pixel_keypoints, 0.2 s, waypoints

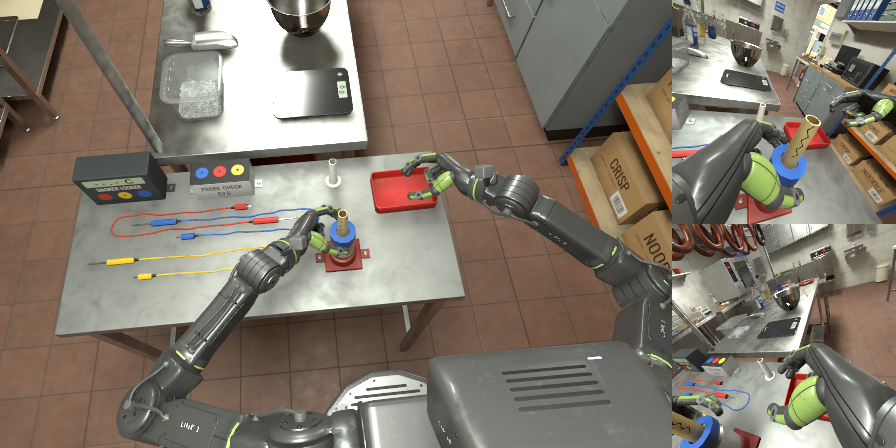R 164 -90 943, -82 31 48, -9 -90 43, 45, tips 15 17 124, 24 77 126, 6 77 125, -10 40 66, -22 39 59. L 12 20 945, 81 16 56, 12 89 -44, 68, tips 15 -5 124, 24 -88 126, 6 -89 126, -10 -40 65, -22 -39 59. Base. Camera 995, -1 -44 -90

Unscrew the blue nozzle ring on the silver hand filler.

R626406500576454501571420498t500500500i500500500m500500500r500500500l500500500 L458472523498535505508487500t500499500i500500500m500500500r500500500l500500500 B500500500
